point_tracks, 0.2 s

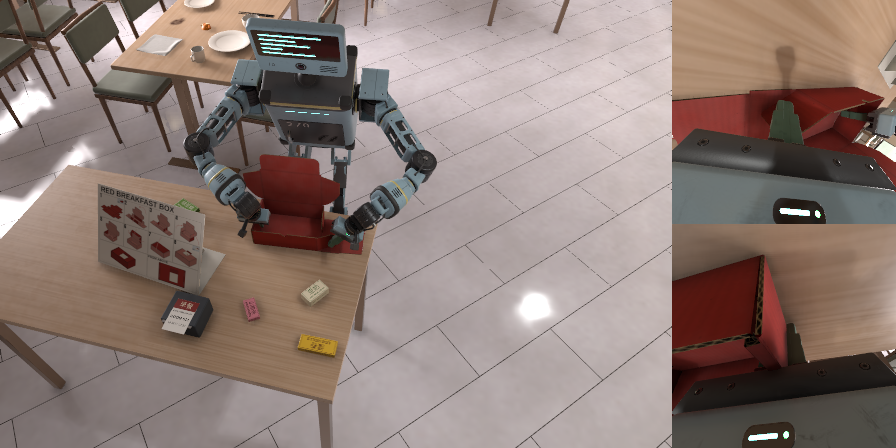R -295 0 1841, 6 32 95, -99 -11 10, 9. L -15 71 1748, -57 48 67, -81 -48 -35, 0. Base. Camera 1410, 0 -66 -76
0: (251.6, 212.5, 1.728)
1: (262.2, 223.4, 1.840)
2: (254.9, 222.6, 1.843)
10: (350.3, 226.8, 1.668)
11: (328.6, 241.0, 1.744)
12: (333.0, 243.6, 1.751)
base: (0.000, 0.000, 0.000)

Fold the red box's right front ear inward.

0: (251.3, 217.8, 1.743)
1: (260.9, 226.1, 1.858)
2: (255.9, 225.5, 1.860)
10: (345.0, 220.7, 1.688)
11: (323.7, 234.7, 1.765)
12: (328.1, 237.3, 1.772)
